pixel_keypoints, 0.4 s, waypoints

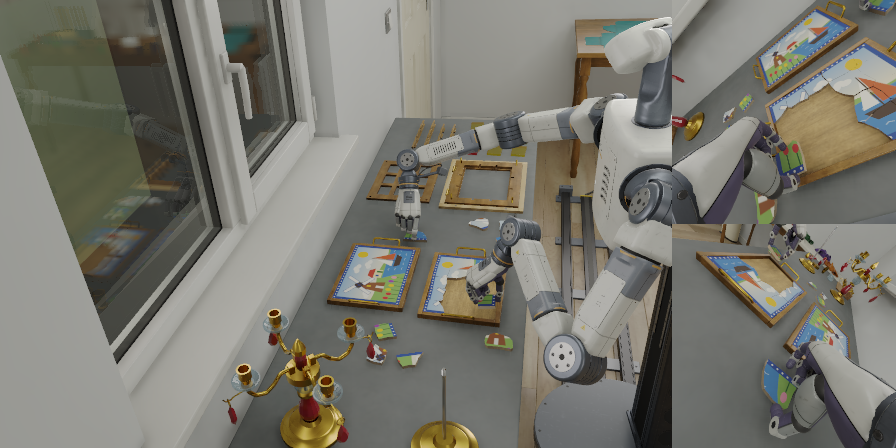R 244 28 2010, 10 85 52, -13 53 -84, 37, tips 15 11 113, 15 83 114, 6 43 75, -10 40 66, -21 39 59. L 382 189 1646, 26 83 49, 95 -13 -28, 25, tips 16 -20 125, 15 -74 125, 6 -45 63, -10 -43 56, -22 -42 51. Base. Camera 1126, -9 -84 -53

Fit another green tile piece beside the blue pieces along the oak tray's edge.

R576462500577506498577518502t500501499i500500500m500500500r500500500l499500500 L641561506654616506642618504t501487498i501513498m500500500r500500500l501501501 B500500500
